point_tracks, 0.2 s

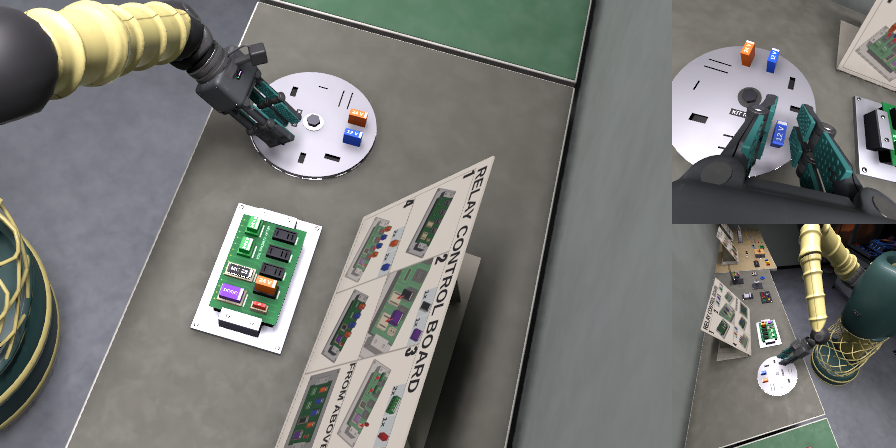R -89 -154 1510, 64 54 55, -27 83 -49, 27. Camera 1296, 8 -49 -87
0: (224.8, 77.5, 1.443)
1: (282.7, 113.3, 1.521)
2: (273.8, 136.5, 1.498)

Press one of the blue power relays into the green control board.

0: (225.0, 78.6, 1.445)
1: (282.7, 114.2, 1.523)
2: (273.9, 137.4, 1.500)
